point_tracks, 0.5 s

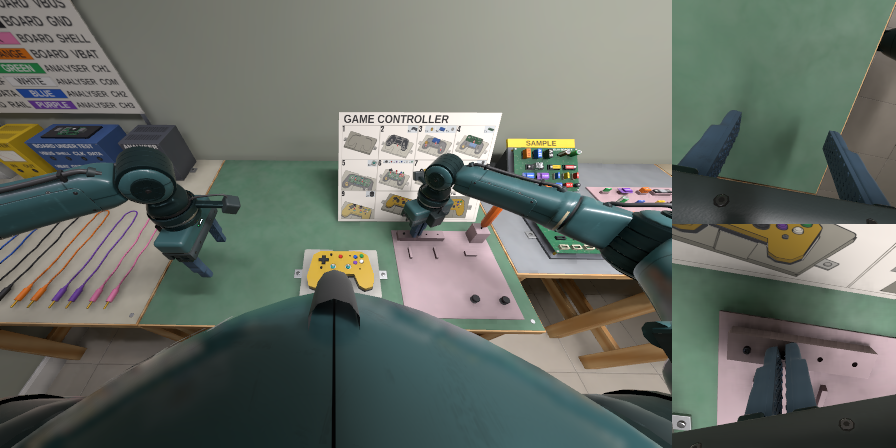R 226 22 629, 0 62 78, 93 -29 23, 5. L -258 63 470, 0 62 79, -1 79 -62, 74. Base. Head 0 52. Camera 535, 0 -62 -78
0: (429.1, 200.9, 0.535)
1: (411.4, 232.1, 0.627)
2: (419.1, 229.4, 0.632)
10: (181.0, 216.2, 0.376)
11: (203.5, 273.8, 0.441)
12: (219.4, 234.6, 0.499)
base: (0.000, 0.000, 0.000)
head: (-0.006, 0.900)

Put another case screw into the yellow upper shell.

0: (430.1, 192.2, 0.509)
1: (411.3, 226.1, 0.600)
2: (419.6, 223.3, 0.606)
10: (181.0, 216.1, 0.375)
11: (203.5, 273.7, 0.440)
12: (219.4, 234.5, 0.499)
